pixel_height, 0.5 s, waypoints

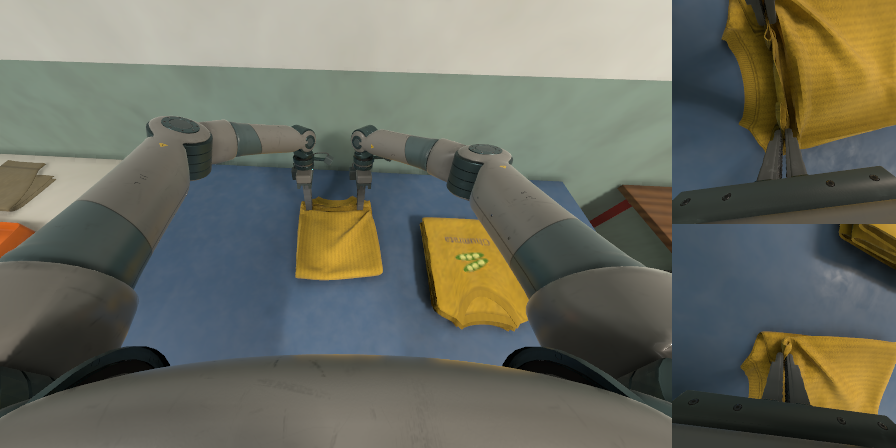R 92 681 539, 1 97 -24, 1 -24 -97, 5. L -103 679 539, 1 97 -24, 1 -24 -97, 6. Base. Head 0 56. Camera 713, 0 83 55, 100 0 0

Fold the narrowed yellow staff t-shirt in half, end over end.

R359205032500500500513 L308205033500500500512 E501500
